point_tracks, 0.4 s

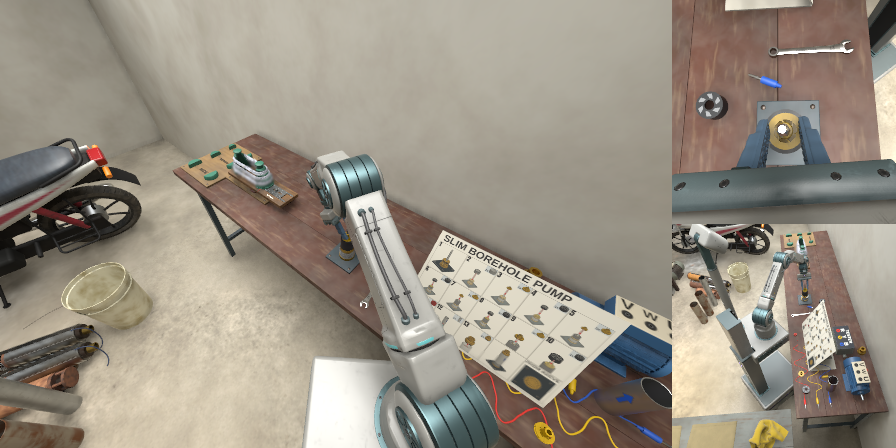R 43 32 872, 42 81 42, -59 59 -55, 31. Base. Camera 794, 0 -69 -73
0: (332.6, 203.5, 0.822)
1: (351.0, 227.6, 0.886)
2: (342.9, 236.3, 0.858)
base: (0.000, 0.000, 0.000)

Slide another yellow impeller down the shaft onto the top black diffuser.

0: (329.5, 197.2, 0.812)
1: (348.2, 221.9, 0.876)
2: (340.0, 230.6, 0.848)
